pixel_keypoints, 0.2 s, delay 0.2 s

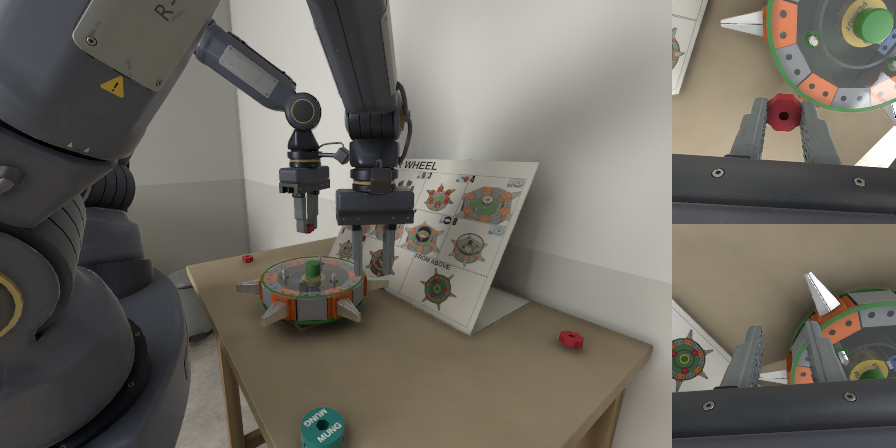R 57 67 493, 1 97 24, -100 3 -6, 34. L -61 2 661, 1 97 24, -53 21 -82, 26. Base. Camera 300, -2 -97 -24

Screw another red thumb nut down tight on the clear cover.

R616454405629573430589582390 L482416427481510444484507417 B500500500
